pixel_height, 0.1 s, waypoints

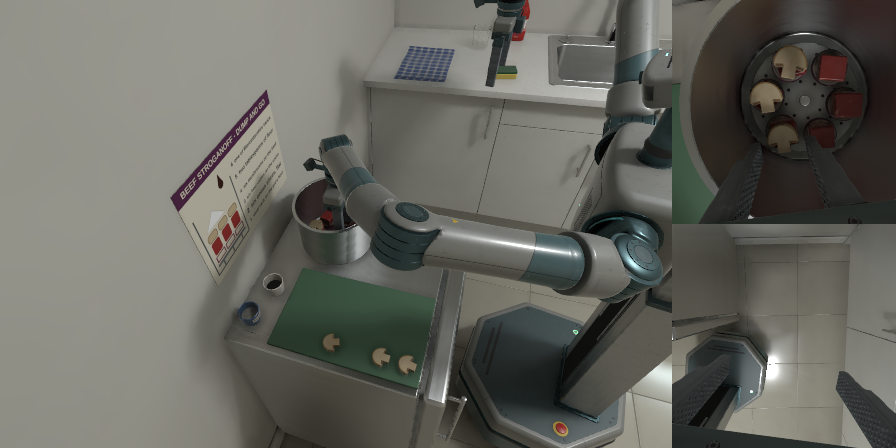R 436 596 1156, 0 100 0, 48 0 88, 128. L -49 824 770, 0 100 0, 33 0 94, 52. Base. Camera 939, -6 73 68, 100 9 0

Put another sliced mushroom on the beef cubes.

R495071342500500500500 L344214197500500500504 B500500500
